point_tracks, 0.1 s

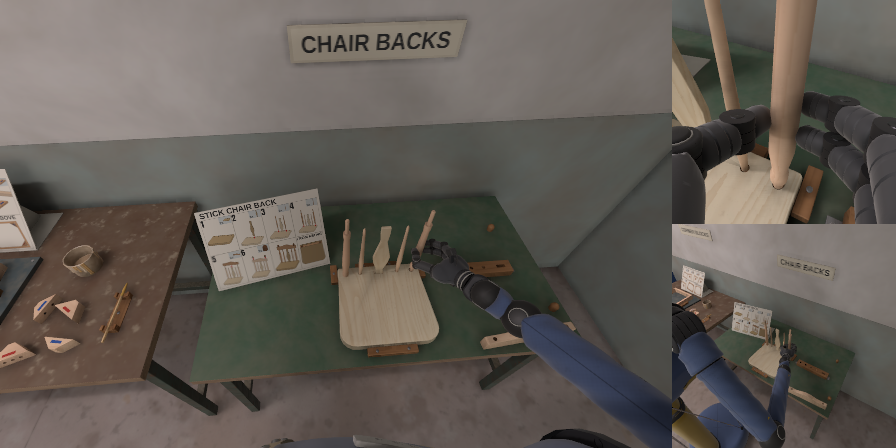R 284 87 1018, -42 -38 83, 89 -34 30, 19, tips 0 -21 176, 15 21 178, -15 21 177. Base. Camera 998, -1 -66 -75
0: (446.2, 266.9, 0.919)
1: (415.5, 251.3, 1.012)
2: (425.0, 247.0, 1.024)
3: (0.000, -0.021, 0.176)
4: (0.015, 0.021, 0.178)
5: (-0.015, 0.021, 0.177)
base: (0.000, 0.000, 0.000)

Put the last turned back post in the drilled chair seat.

0: (444.3, 268.6, 0.928)
1: (415.8, 252.5, 1.024)
2: (421.8, 249.8, 1.032)
3: (0.000, -0.014, 0.174)
4: (0.015, 0.015, 0.176)
5: (-0.015, 0.017, 0.176)
base: (0.000, 0.000, -0.001)
